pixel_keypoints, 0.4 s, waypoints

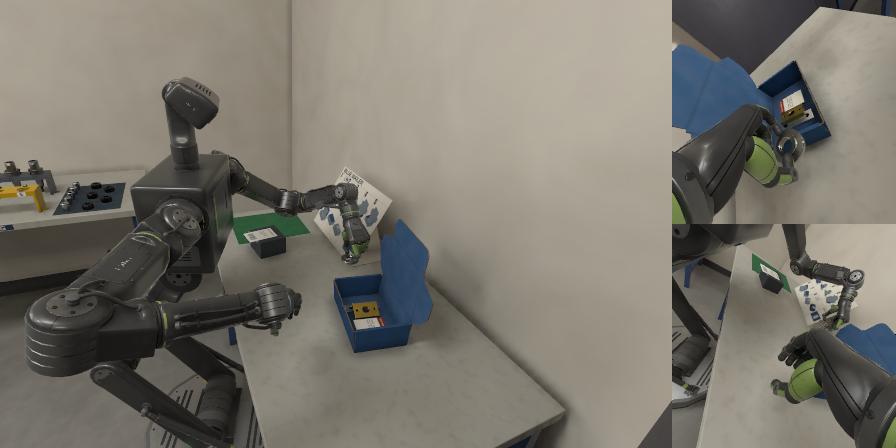R -142 238 849, -6 80 60, 4 -60 80, 31, tips 15 24 124, 21 70 125, 4 70 125, -12 70 122, -28 72 109. L 49 115 1186, -5 89 45, -38 -43 82, 20, tips 17 -22 107, 17 -69 108, 6 -45 63, -11 -43 56, -22 -42 51. Base. Camera 1569, 5 -89 -45

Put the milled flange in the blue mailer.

R438595500439657503442635496m500501500l500500500 L539542373533590376536597383t500492497i502510496m500500500r500500500l501500501 B500500500
